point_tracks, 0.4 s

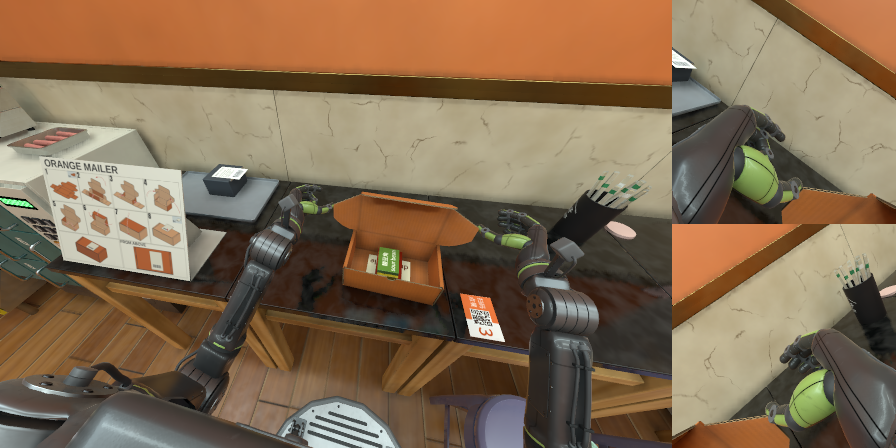R 366 -4 525, -39 -43 81, 88 -42 20, 53, tips 13 17 124, 21 85 125, 4 85 125, -12 86 122, -27 87 109. L -30 -70 602, 77 -20 60, 55 68 -48, 32, tips 13 -17 124, 15 -85 126, 6 -44 74, -10 -40 66, -22 -39 60. Base. Camera 551, 0 -72 -70
0: (551.1, 248.1, 0.428)
1: (479.2, 228.1, 0.518)
2: (502.3, 215.0, 0.533)
3: (0.013, 0.017, 0.124)
4: (0.021, 0.085, 0.125)
5: (0.004, 0.085, 0.125)
6: (-0.012, 0.086, 0.122)
7: (-0.027, 0.087, 0.109)
10: (283.3, 203.6, 0.529)
11: (329.2, 203.1, 0.589)
12: (319.0, 191.0, 0.614)
13: (0.013, -0.017, 0.124)
14: (0.015, -0.085, 0.126)
15: (0.006, -0.044, 0.074)
16: (-0.010, -0.040, 0.066)
17: (-0.022, -0.039, 0.060)
base: (0.000, 0.000, 0.000)

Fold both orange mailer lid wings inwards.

0: (541.1, 258.7, 0.413)
1: (466.2, 237.8, 0.501)
2: (495.3, 221.1, 0.519)
3: (0.016, 0.002, 0.124)
10: (288.8, 214.3, 0.505)
11: (337.9, 214.7, 0.560)
12: (323.7, 197.9, 0.593)
13: (0.017, -0.001, 0.124)
